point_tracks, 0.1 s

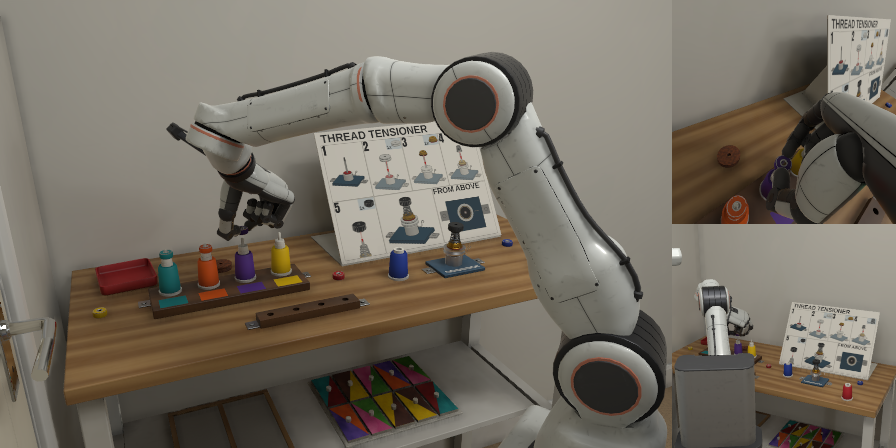R -183 20 1139, -25 82 51, 59 -29 76, 7, tips 25 46 154, 25 86 156, 9 64 89, -15 61 80, -31 60 72. Base. Camera 1378, -2 -94 -34
0: (252.5, 180.5, 1.078)
1: (236.6, 235.4, 1.129)
2: (246.4, 231.2, 1.150)
3: (0.025, 0.046, 0.154)
4: (0.025, 0.086, 0.156)
5: (0.009, 0.064, 0.089)
6: (-0.015, 0.061, 0.080)
7: (-0.031, 0.060, 0.072)
base: (0.000, 0.000, 0.000)

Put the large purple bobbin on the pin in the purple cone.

0: (252.9, 181.9, 1.080)
1: (237.8, 235.9, 1.133)
2: (245.0, 232.9, 1.148)
3: (0.026, 0.054, 0.151)
4: (0.026, 0.078, 0.152)
5: (0.009, 0.063, 0.090)
6: (-0.015, 0.061, 0.079)
